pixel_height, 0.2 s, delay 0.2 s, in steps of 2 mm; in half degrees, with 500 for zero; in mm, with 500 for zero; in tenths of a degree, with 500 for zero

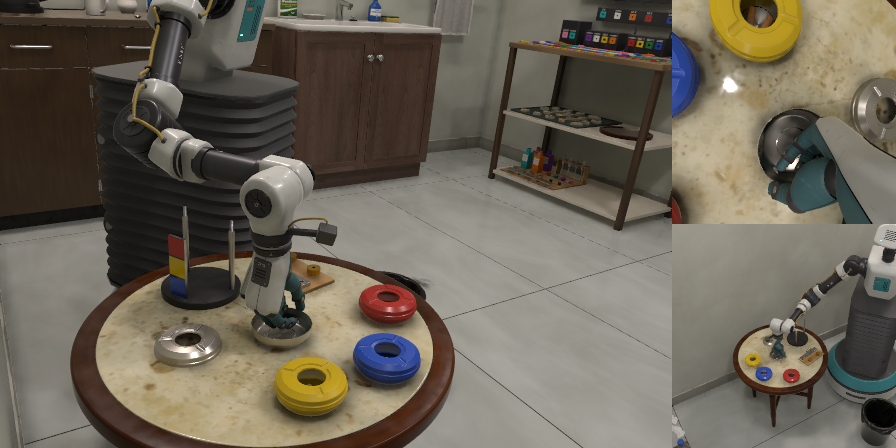R -36 505 832, 37 75 54, -43 66 -62, 5, tips 15 31 125, 16 59 125, 7 44 75, -10 40 66, -22 39 59. Base. Camera 1030, 2 38 93, 100 -6 0

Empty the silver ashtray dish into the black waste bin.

R294311264496500504495t501508498i499506502m500500499r500500500l500500500 B500500500
